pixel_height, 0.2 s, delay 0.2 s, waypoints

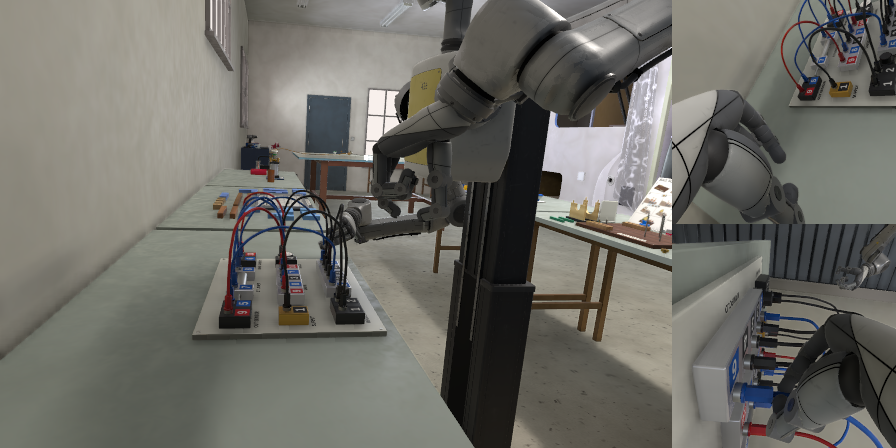R -24 315 1224, -78 45 -43, 35 -25 -90, 0, tips 18 43 122, 19 60 124, 7 49 67, -11 47 60. L 98 98 554, 0 100 0, 80 0 -59, 12, tips 16 -31 122, 18 -71 124, 7 -47 80, -11 -44 72. Base. Camera 400, 1 20 98, 100 -5 0

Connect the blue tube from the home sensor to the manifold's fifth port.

R321245087500500501503t498490500i499509500m500498508r500496509 L407216302500500500501t500501500i500500500m500500499r500501500 B500501500
